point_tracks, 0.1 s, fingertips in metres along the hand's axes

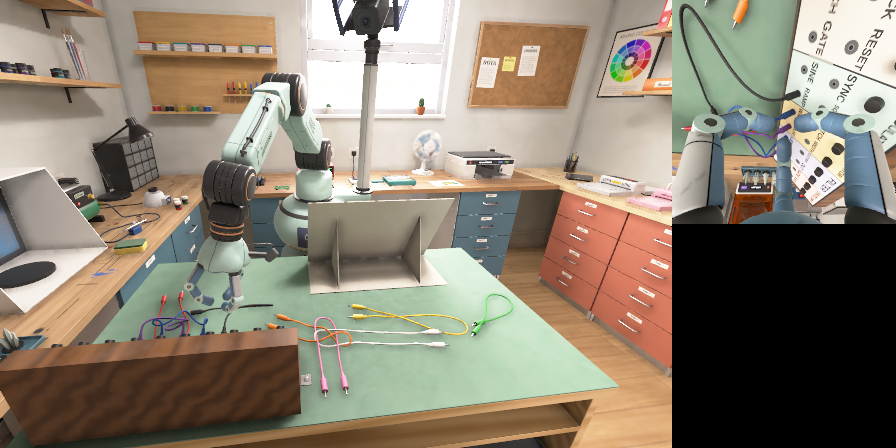R -234 163 614, -18 94 29, -24 24 -94, 25, tips 0 -20 132, 18 11 133, -18 10 133. Base. Camera 1339, 1 -93 -38
0: (224.3, 249.2, 0.579)
1: (226.1, 298.0, 0.635)
2: (213.0, 308.8, 0.593)
3 thumb: (0.000, -0.020, 0.132)
4 index: (0.018, 0.011, 0.133)
5 middle: (-0.018, 0.010, 0.133)
base: (0.000, 0.000, 0.000)

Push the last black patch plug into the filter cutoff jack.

0: (228.6, 238.7, 0.587)
1: (221.5, 286.3, 0.641)
2: (216.3, 297.8, 0.599)
3 thumb: (0.000, -0.021, 0.133)
4 index: (0.017, 0.010, 0.133)
5 middle: (-0.018, 0.011, 0.132)
